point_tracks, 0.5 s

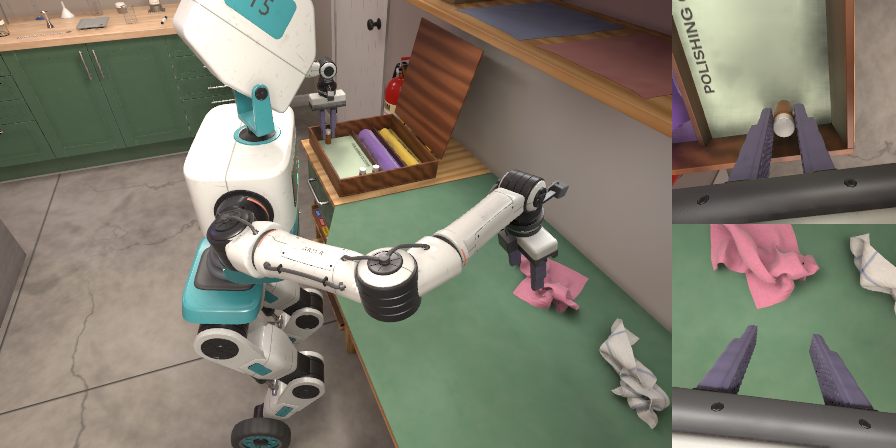R 409 103 869, 36 62 70, 32 62 -71, 63. L -31 -346 1568, 1 75 66, -95 21 -23, 25. Base. Camera 812, -1 -75 -66
0: (523.0, 237.8, 0.785)
1: (512.8, 257.6, 0.898)
2: (537.9, 284.9, 0.839)
10: (326.5, 104.7, 1.488)
11: (321.6, 134.8, 1.562)
12: (332.6, 132.9, 1.573)
base: (0.000, 0.000, 0.000)

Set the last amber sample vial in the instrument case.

0: (523.0, 237.8, 0.785)
1: (512.8, 257.6, 0.898)
2: (538.0, 285.0, 0.839)
10: (326.4, 101.7, 1.480)
11: (322.2, 132.0, 1.554)
12: (331.8, 130.4, 1.563)
